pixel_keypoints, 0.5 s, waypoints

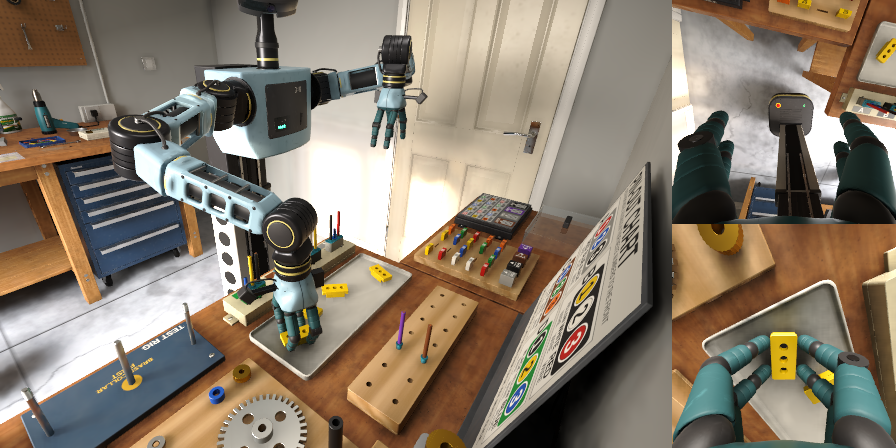R -72 197 622, -1 89 46, -45 -41 79, 27, tips 19 -22 131, 19 21 132, -19 22 131, -19 -22 131. L 148 -240 959, -2 89 46, -48 39 -78, 112, tips 19 66 131, 19 -66 131, -19 -66 131, -19 66 131. Base. Camera 482, 2 -89 -46

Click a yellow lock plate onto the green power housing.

R457579500462667513457652488t500515494i500476491m500477492r500522491 L556303500 B500500500
